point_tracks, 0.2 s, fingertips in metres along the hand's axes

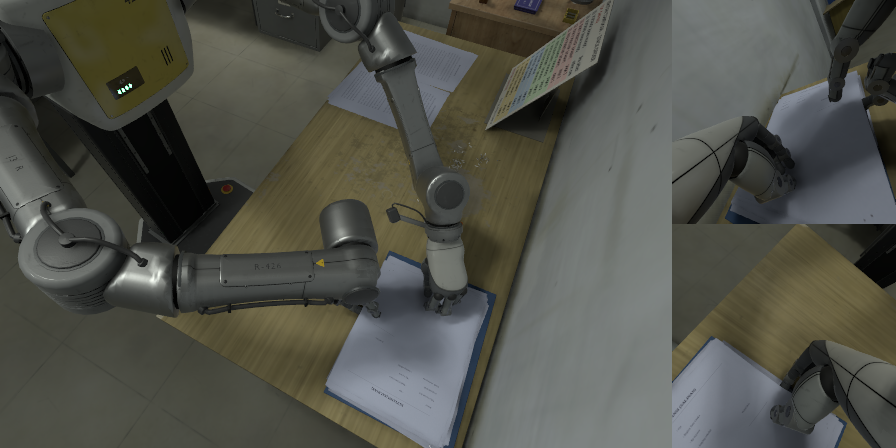R 57 164 725, 58 66 47, -66 5 75, 12, tips 15 31 134, 17 70 135, 7 47 80, -11 44 71. L 190 149 772, 1 58 82, -18 -80 57, 8, tips 16 -38 134, 26 -63 136, 7 -63 135, -11 -44 72. Base. Camera 761, 0 -53 -85
0: (327.4, 271.2, 0.669)
1: (371.2, 310.8, 0.713)
2: (359.1, 308.7, 0.737)
3 thumb: (0.015, 0.031, 0.134)
4 index: (0.017, 0.070, 0.135)
5 middle: (0.007, 0.047, 0.080)
6 ring: (-0.011, 0.044, 0.071)
10: (442.7, 268.2, 0.674)
11: (427.4, 290.5, 0.780)
12: (431.9, 303.4, 0.763)
13 thumb: (0.016, -0.038, 0.134)
14 index: (0.026, -0.063, 0.136)
15 middle: (0.007, -0.063, 0.135)
16 ring: (-0.011, -0.044, 0.072)
base: (0.000, 0.000, 0.000)

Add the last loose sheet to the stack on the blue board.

0: (316.6, 263.7, 0.665)
1: (359.3, 303.7, 0.714)
2: (346.1, 301.2, 0.739)
3 thumb: (0.015, 0.029, 0.134)
4 index: (0.016, 0.072, 0.135)
10: (442.5, 268.2, 0.674)
11: (427.2, 290.3, 0.780)
12: (431.8, 303.6, 0.763)
13 thumb: (0.017, -0.038, 0.135)
